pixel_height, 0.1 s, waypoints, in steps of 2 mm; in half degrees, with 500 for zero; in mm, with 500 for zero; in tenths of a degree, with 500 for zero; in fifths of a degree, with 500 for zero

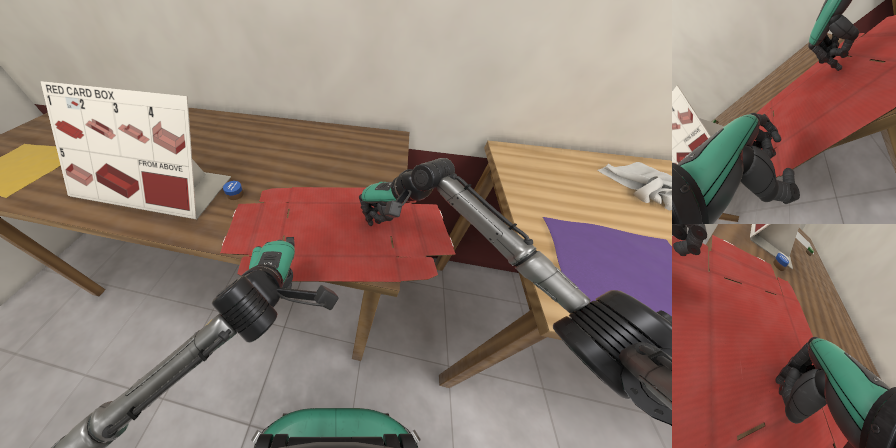R 92 484 437, 1 100 1, -77 0 64, 0, tips 21 44 80, 17 48 125, 6 43 75, -10 40 66, -23 39 60. L -98 472 281, 0 97 25, 0 25 -97, 27, tips 16 -17 107, 16 -76 107, 6 -43 74, -10 -40 66, -21 -39 60. Base. Head 0 42. Camera 1306, 0 75 66, 100 0 0

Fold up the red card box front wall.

R371224405500501500500t500500500i500501500m500500501r500500500l500500501 L289271418500500500501t500500500i500500500m500500500r500500500l500500500 B500500500 E499500
